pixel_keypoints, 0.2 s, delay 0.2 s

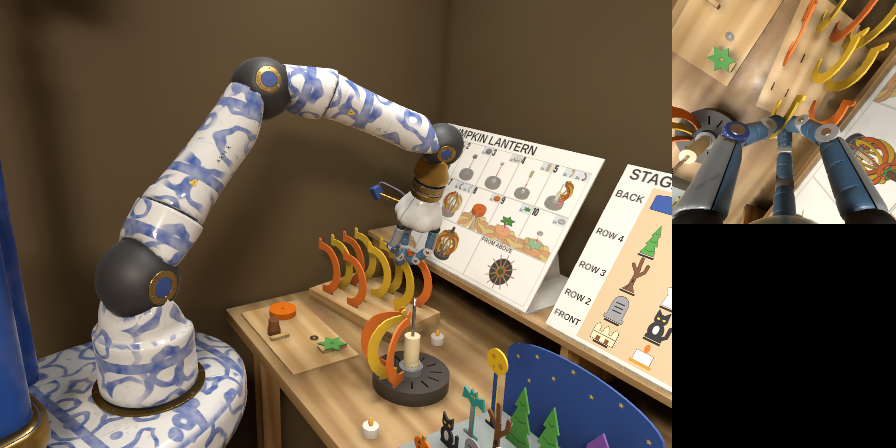R 134 67 1160, -20 81 55, 80 -19 57, 0, tips 0 -8 146, 5 4 146, -5 4 146. Base. Camera 616, 1 -95 -33

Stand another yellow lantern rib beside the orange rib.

R598485412575575405599568415t500526483i471481473m529482472 B500500500
